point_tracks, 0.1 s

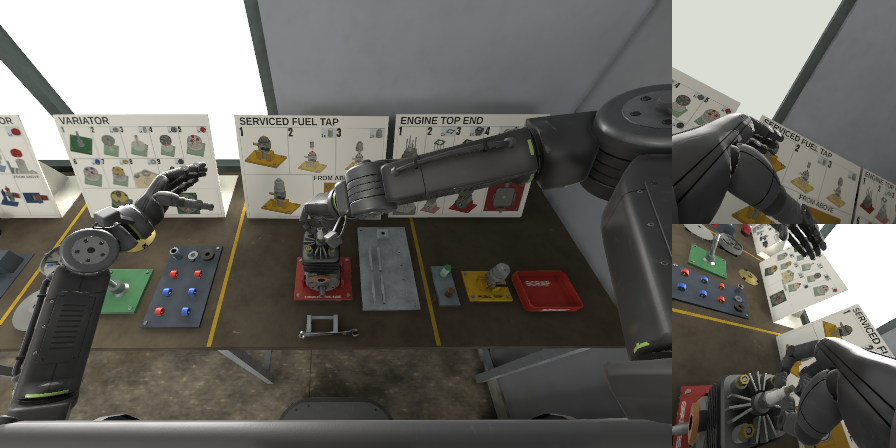R -32 16 564, 0 60 80, -77 -51 39, 0, tips 7 32 90, 22 46 92, 5 37 60, -8 34 54, -18 33 48. L -255 -74 526, 90 -17 41, 35 84 -42, 81, tips 13 10 103, 18 -89 104, 3 -89 105, -11 -90 102, -24 -88 86. Base. Head 0 53. Camera 673, 0 -60 -80
0: (316.6, 190.5, 0.468)
1: (323.2, 233.4, 0.560)
2: (316.1, 228.4, 0.568)
3: (0.007, 0.032, 0.090)
4: (0.022, 0.046, 0.092)
5: (0.005, 0.037, 0.060)
6: (-0.008, 0.034, 0.054)
7: (-0.018, 0.033, 0.048)
10: (128.8, 192.5, 0.477)
11: (207.3, 205.9, 0.504)
12: (199.9, 165.5, 0.547)
13: (0.013, 0.010, 0.103)
14: (0.018, -0.089, 0.104)
15: (0.003, -0.089, 0.105)
16: (-0.011, -0.090, 0.102)
17: (-0.024, -0.088, 0.086)
base: (0.000, 0.000, 0.000)
head: (-0.001, 0.921)

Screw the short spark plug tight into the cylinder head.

0: (316.8, 190.5, 0.469)
1: (323.4, 233.4, 0.560)
2: (316.2, 228.4, 0.568)
3: (0.013, 0.038, 0.087)
4: (0.019, 0.039, 0.088)
5: (0.005, 0.037, 0.059)
10: (128.9, 192.4, 0.477)
11: (207.4, 205.9, 0.505)
12: (200.0, 165.5, 0.547)
